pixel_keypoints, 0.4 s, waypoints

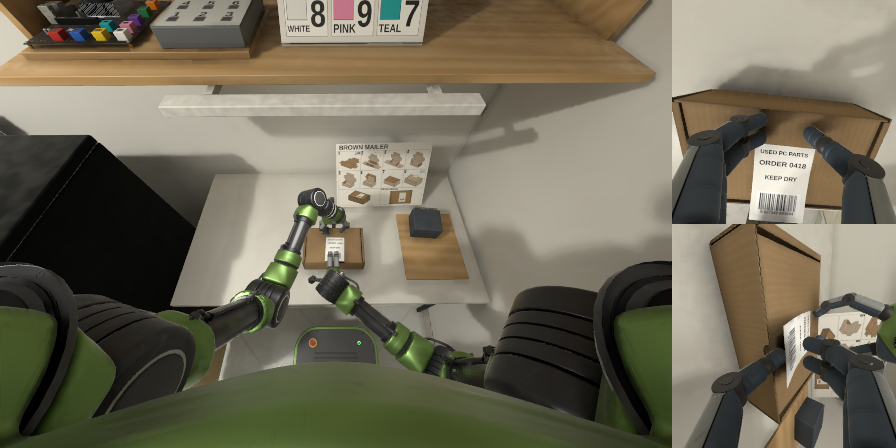R -9 146 868, 0 -42 91, -3 -91 -42, 18, tips 0 -6 145, 12 29 146, -12 28 146. L -8 27 941, 0 48 88, 100 -1 1, 40, tips 0 30 146, 12 -27 147, -12 -27 147. Base. Head 0 60. Camera 925, 0 -50 -87

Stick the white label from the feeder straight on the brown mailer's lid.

R497586498497560496497552501t500499500i500500500m500499500 L496488509505510508488510508t500504501i500491502m500491502 B500500500 E496500
